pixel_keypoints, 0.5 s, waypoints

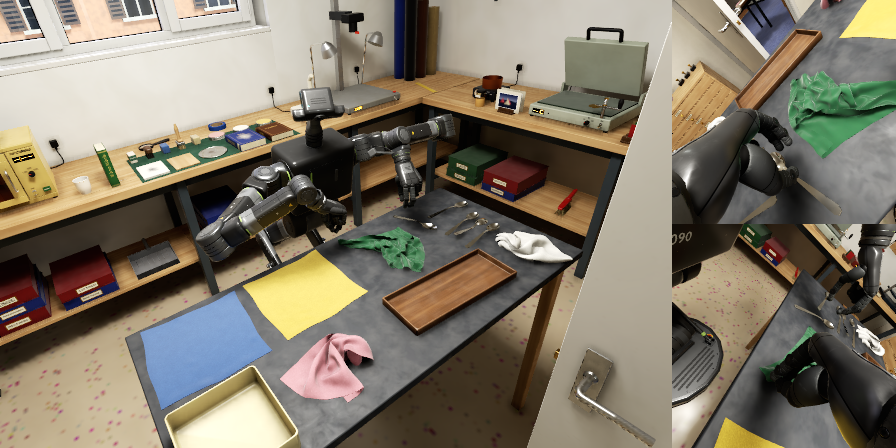R -10 16 1358, 7 84 54, 81 -37 46, 0, tips 14 45 122, 26 50 126, 5 52 127, -10 41 61, -21 41 55. L 243 -80 1415, 7 83 55, -28 -51 81, 30, tips 15 -25 124, 24 -69 125, 6 -70 125, -10 -40 66, -21 -39 60. Base. Camera 823, -8 -84 -54

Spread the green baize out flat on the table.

R494460500494507500498504500t500501500i500499500m501499499r500500500l500500500 L567419500563459503570471497t500499500i500499500m500500500r500500500l500500500 B467491501
